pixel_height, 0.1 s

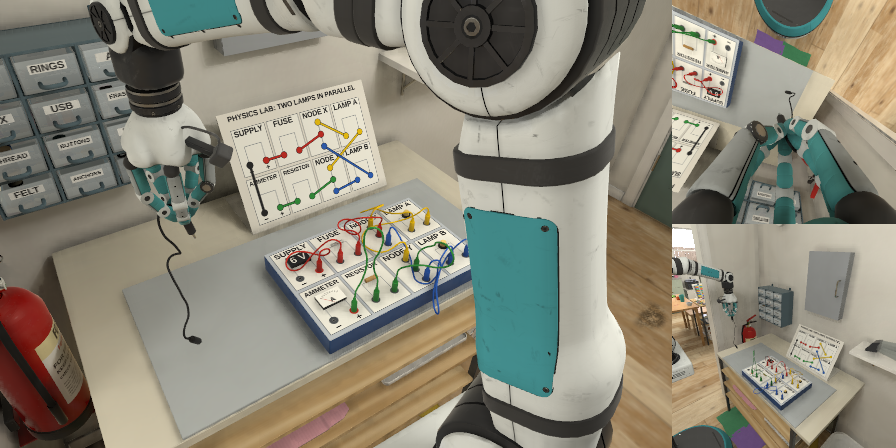R -204 408 532, 0 100 0, -100 0 -2, 2, tips 0 -7 146, 12 -4 149, 7 8 148, -5 8 147, -12 -3 148. Base. Camera 811, 1 63 77, 100 -1 0

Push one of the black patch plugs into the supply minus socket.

R181207402500500500498t500502499i494503497m497496497r501497499l506502497
